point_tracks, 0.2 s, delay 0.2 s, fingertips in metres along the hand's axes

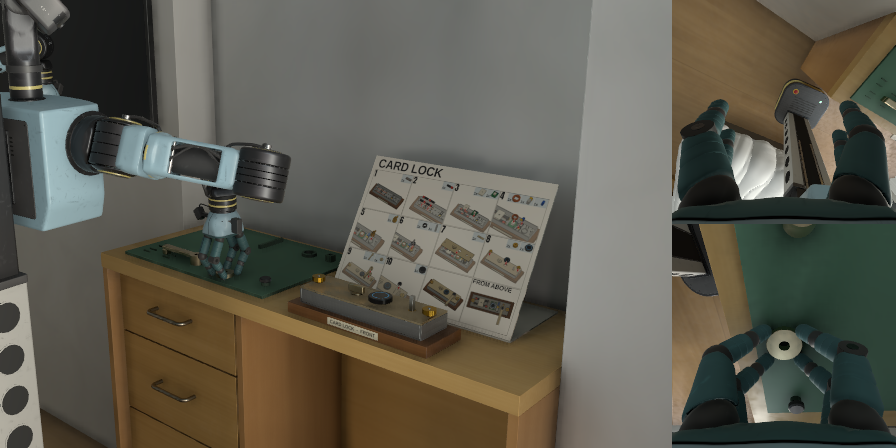R -241 99 1811, 0 96 28, 66 -20 72, 24, tips 19 -20 131, 19 20 130, -19 19 131, -19 -19 131. L -703 -205 2020, 0 96 27, 98 6 -20, 112, tips 19 66 131, 19 -66 131, -19 -66 131, -19 66 131. Base. Camera 613, 0 -96 -27
0: (222.1, 215.1, 1.778)
1: (216.1, 271.0, 1.795)
2: (231.6, 266.0, 1.827)
3 thumb: (0.019, -0.020, 0.131)
4 index: (0.019, 0.020, 0.130)
5 middle: (-0.019, 0.019, 0.131)
6 ring: (-0.019, -0.019, 0.131)
10: (39.6, 88.3, 1.987)
11: (69.1, 139.3, 2.006)
12: (19.8, 137.2, 2.033)
13 thumb: (0.019, 0.066, 0.131)
14 index: (0.019, -0.066, 0.131)
15 middle: (-0.019, -0.066, 0.131)
16 ring: (-0.019, 0.066, 0.131)
base: (0.000, 0.000, 0.000)

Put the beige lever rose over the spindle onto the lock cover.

0: (222.2, 215.2, 1.780)
1: (217.7, 270.6, 1.799)
2: (230.0, 266.8, 1.825)
3 thumb: (0.019, -0.016, 0.130)
4 index: (0.019, 0.015, 0.130)
5 middle: (-0.019, 0.014, 0.130)
6 ring: (-0.019, -0.014, 0.130)
10: (39.6, 88.3, 1.987)
11: (69.1, 139.3, 2.006)
12: (19.8, 137.1, 2.033)
